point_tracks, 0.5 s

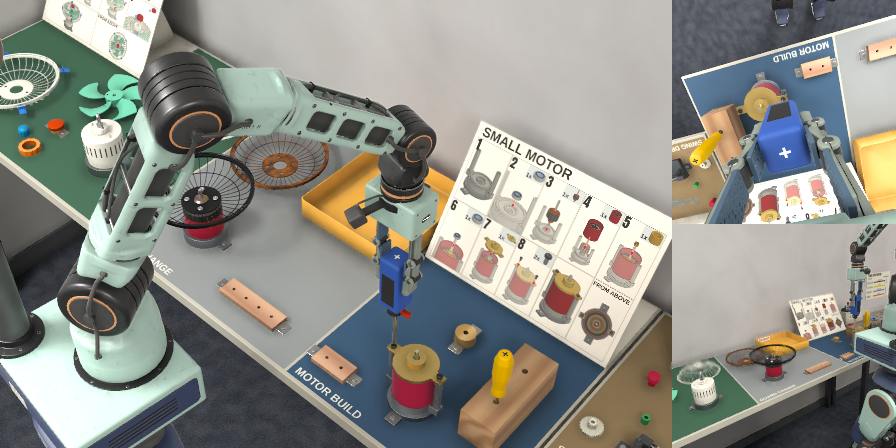R 96 79 1531, 0 72 69, -74 -47 49, 41. Base. Camera 1418, -1 -72 -70
0: (398.9, 218.1, 1.448)
1: (410.2, 282.3, 1.516)
2: (380.9, 263.3, 1.546)
base: (0.000, 0.000, 0.000)

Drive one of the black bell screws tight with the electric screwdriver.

0: (399.2, 223.3, 1.454)
1: (408.2, 285.4, 1.525)
2: (383.4, 269.3, 1.550)
